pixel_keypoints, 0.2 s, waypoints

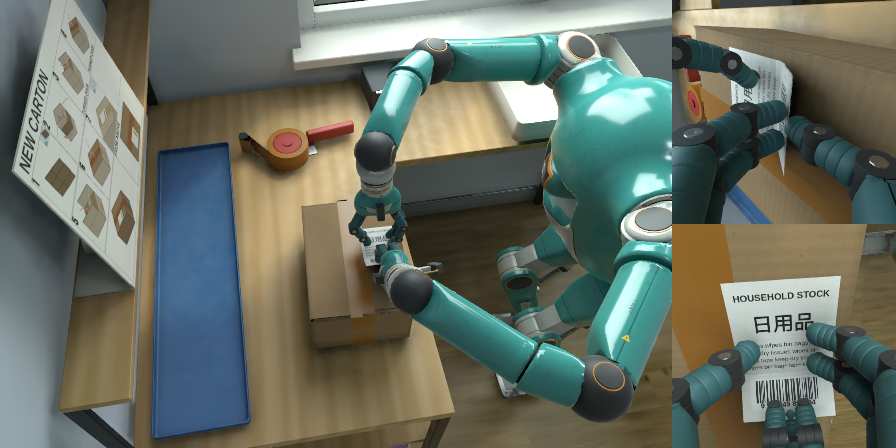R 89 29 1193, 8 67 74, 99 -14 1, 31, tips 0 -25 146, 12 23 147, -12 23 147. L 99 78 1153, -10 -14 99, 12 98 15, 0, tips 0 9 145, 12 -6 146, -12 -7 147. Base. Camera 1144, -2 -58 -81

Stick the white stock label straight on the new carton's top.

R540464507531526506552522506t500501500i500500500m500500500 L560576500t500498499i500502499m500502499 B500500500
